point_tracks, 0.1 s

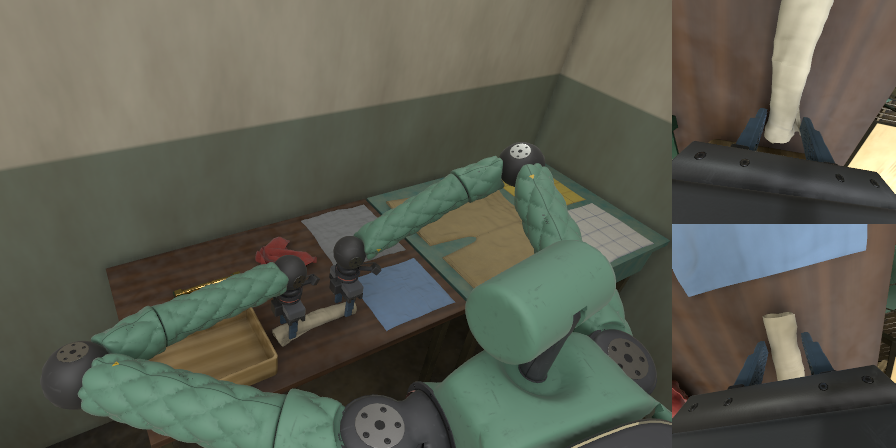R 21 238 1382, -8 78 62, 48 57 -67, 48. L -132 284 1305, -8 79 61, 48 57 -67, 48. Camera 1073, 7 -78 -62
0: (345.9, 275.1, 1.308)
1: (336.6, 296.6, 1.404)
2: (348.0, 312.5, 1.359)
10: (287.9, 295.8, 1.232)
11: (292.3, 334.8, 1.282)
12: (282.2, 317.3, 1.328)

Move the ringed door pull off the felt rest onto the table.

0: (346.4, 270.5, 1.297)
1: (337.1, 292.4, 1.394)
2: (348.6, 308.4, 1.349)
10: (288.2, 291.4, 1.221)
11: (292.6, 330.8, 1.272)
12: (282.4, 313.3, 1.317)
